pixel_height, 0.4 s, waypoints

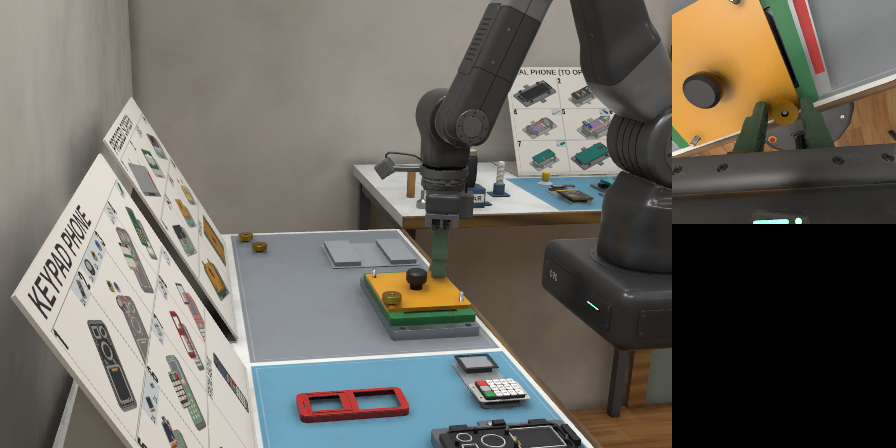R 161 378 1116, 0 100 0, 12 0 99, 33. Base. Camera 424, 0 27 96, 100 -2 0

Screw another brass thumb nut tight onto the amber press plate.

R437264046500488500484 B500500500
